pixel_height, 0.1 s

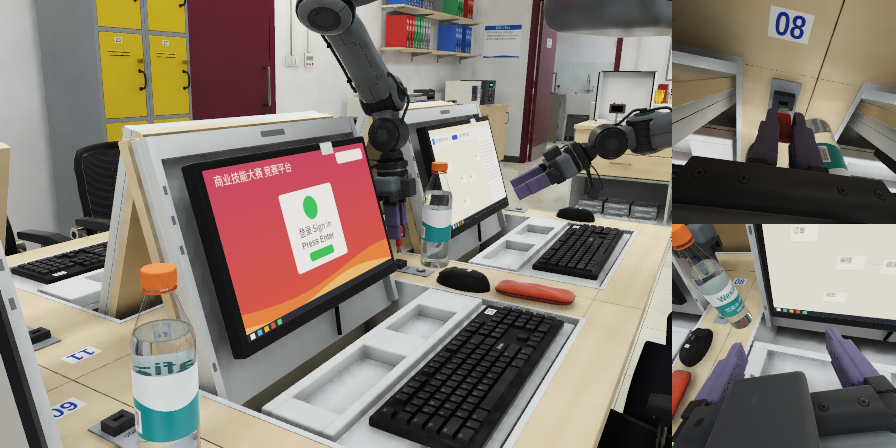R 419 248 1335, -83 53 17, 20 1 98, 94. L 133 327 1227, 11 99 -7, 53 0 85, 17. Base. Camera 406, 0 24 97, 100 -1 0

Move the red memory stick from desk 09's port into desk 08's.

R518187158 L396234074500500500483 B500500500
